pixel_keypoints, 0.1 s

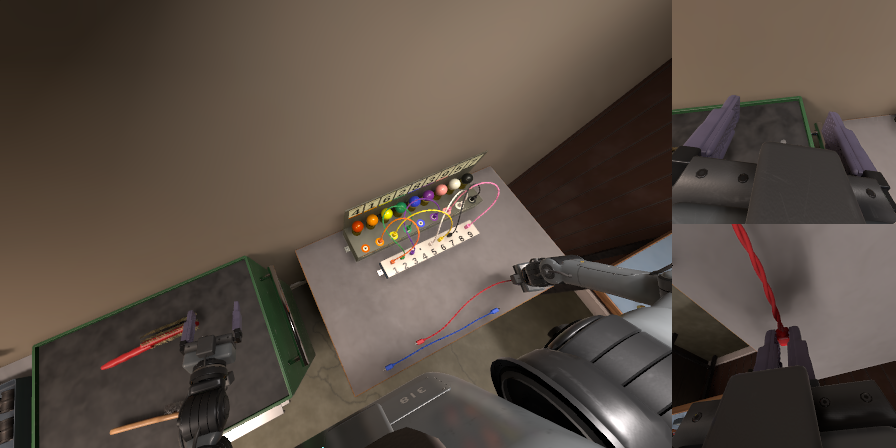R 693 211 908, 33 29 90, -15 -92 36, 13. L -304 222 598, -27 -66 70, 96 -14 25, 94. Base. Head -25 68. Camera 988, 0 -37 -93

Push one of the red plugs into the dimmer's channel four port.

R690571490674583496673575491 L374707500 B500500500 E501500
